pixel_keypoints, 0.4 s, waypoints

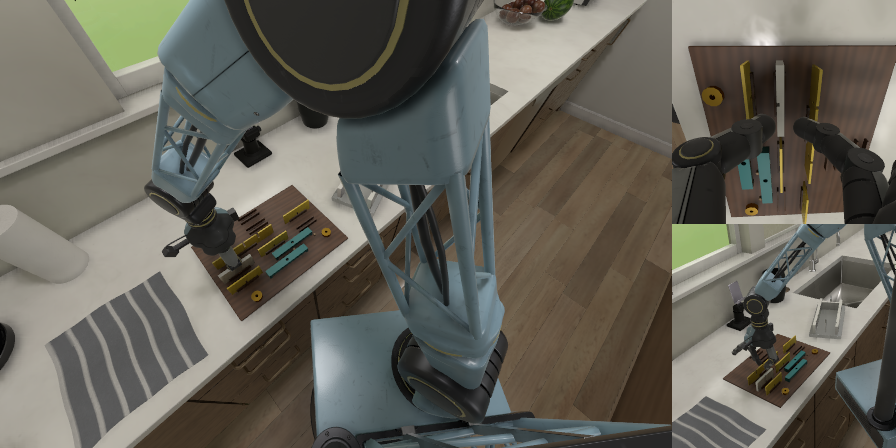R -281 80 727, -2 52 85, -62 -67 40, 17, tips 0 -21 175, 30 124 157, 0 20 178, -30 125 157. Camera 1677, 0 -56 -83

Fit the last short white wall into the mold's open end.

R370530516391570511382552514t500500500i500500501m500500500r500500501
